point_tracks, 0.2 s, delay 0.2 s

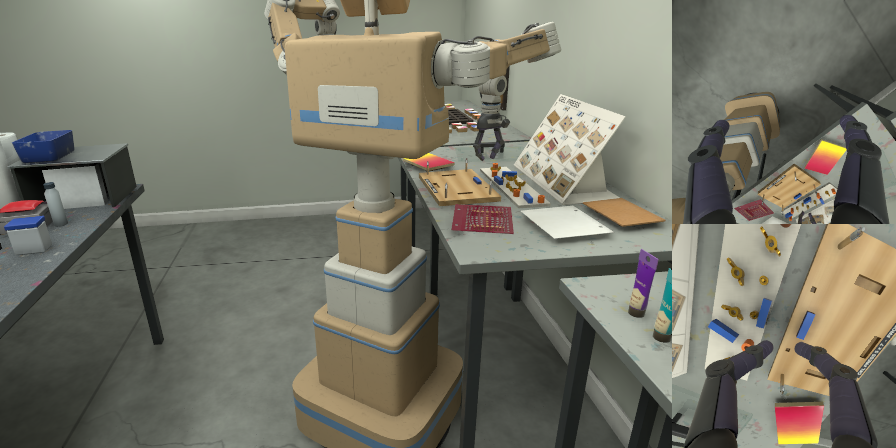R 519 -235 1674, 5 92 40, -93 19 -31, 25, tips 0 -21 146, 0 20 147. L -27 -533 1933, 6 92 40, 66 -33 67, 126, tips 0 75 146, 0 -74 147. Base. Camera 1412, -6 -92 -40
0: (489.0, 119.6, 1.626)
1: (491.9, 153.6, 1.681)
2: (481.0, 155.5, 1.667)
3: (0.000, -0.021, 0.146)
4: (0.000, 0.020, 0.147)
10: (326.2, 56.6, 1.885)
11: (340.3, 85.8, 1.982)
12: (315.5, 91.3, 1.884)
13: (0.000, 0.075, 0.146)
14: (0.000, -0.074, 0.147)
base: (0.000, 0.000, 0.000)

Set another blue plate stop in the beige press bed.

0: (497.5, 117.9, 1.642)
1: (498.6, 151.3, 1.703)
2: (491.0, 154.0, 1.678)
3: (0.000, -0.021, 0.147)
10: (326.1, 56.6, 1.885)
11: (340.2, 85.8, 1.982)
12: (315.4, 91.3, 1.884)
